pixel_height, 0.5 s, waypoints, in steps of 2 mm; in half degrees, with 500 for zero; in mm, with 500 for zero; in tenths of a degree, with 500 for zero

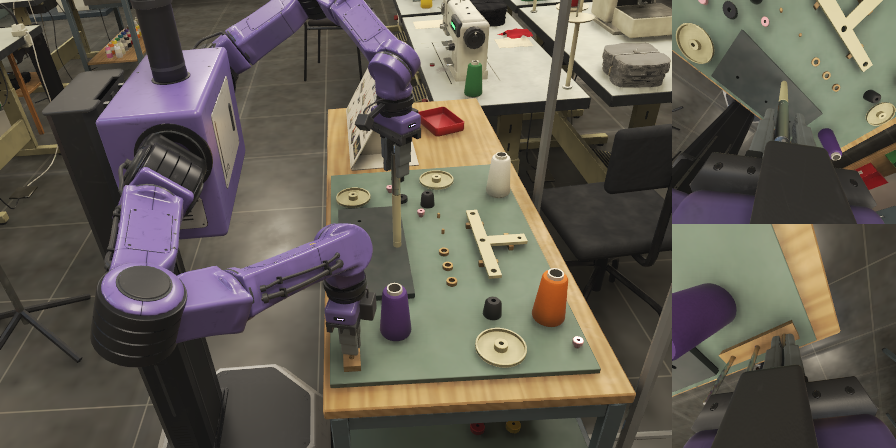R -32 730 686, 0 100 0, -25 0 -97, 7. L 78 562 1001, 0 100 0, 57 0 -82, 28. Base. Camera 1589, -4 57 82, 100 8 0

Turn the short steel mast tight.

R350343429500500500493 L395166513500360500500 B500500500
